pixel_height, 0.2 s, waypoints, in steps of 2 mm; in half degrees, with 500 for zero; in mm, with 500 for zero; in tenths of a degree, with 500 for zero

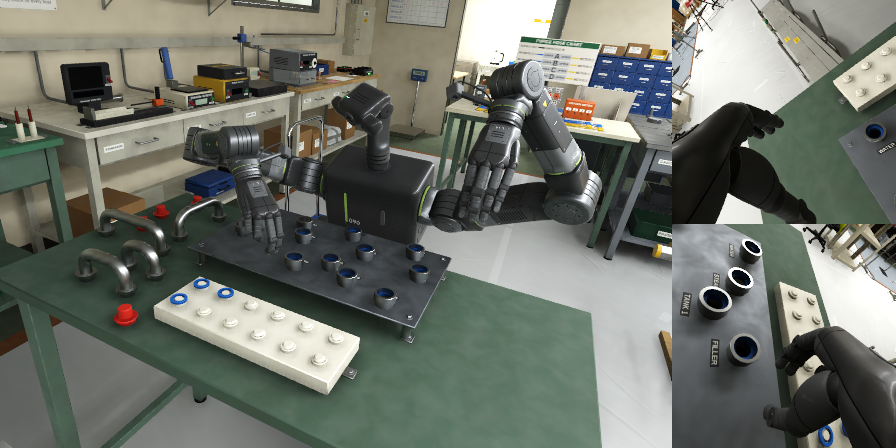R -116 454 845, 0 100 0, 55 0 -84, 43, tips 15 18 124, 24 75 125, 6 76 126, -10 40 66, -22 40 59. L 267 276 724, 0 100 0, 44 0 90, 96, tips 15 12 123, 21 -106 124, 4 -106 125, -13 -107 122, -28 -104 102. Base. Camera 1411, 4 43 90, 100 -8 0

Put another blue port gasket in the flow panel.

R247257471499513500501t500500500i500500500m500500500r500499500l500500500 L472200567 B500500500
